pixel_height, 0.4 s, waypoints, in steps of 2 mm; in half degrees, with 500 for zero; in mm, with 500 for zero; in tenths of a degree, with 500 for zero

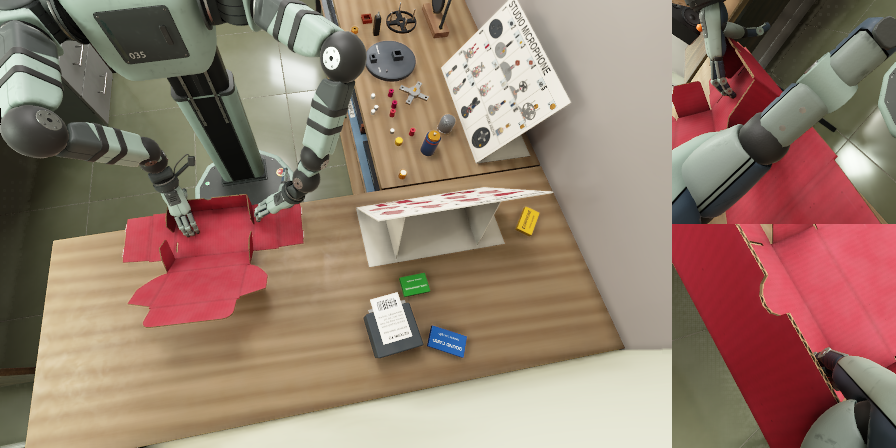R -429 948 406, -3 100 8, 36 9 -93, 81, tips 14 -31 88, 18 110 89, 3 111 90, -11 111 88. L -147 923 405, 7 100 0, 98 -7 19, 81, tips 103 -3 28, 18 -110 90, 3 -110 91, -11 -111 88. Base. Camera 1754, 1 93 36, 100 -2 0

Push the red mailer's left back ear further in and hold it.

R191211400504500501500t499500500i500500500m500490507r500499500 L279206439507495515500t499502499i500500500m500501501r500500500 B500500500
